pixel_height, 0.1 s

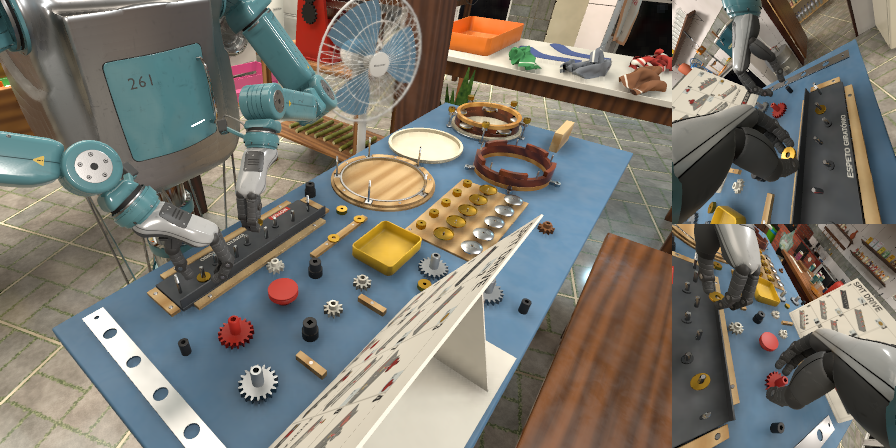R -208 458 473, 0 100 0, 100 0 0, 29, tips 15 25 125, 24 69 125, 7 68 125. L -152 474 637, 0 100 0, 5 0 100, 17, tips 15 -32 124, 23 -63 125, 6 -65 125. Base. Camera 560, 1 60 80, 100 -1 0

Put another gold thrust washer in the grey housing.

R202271103500500500501t500500500m500500500 L237226077500518500485t500491498i499503499m500507498
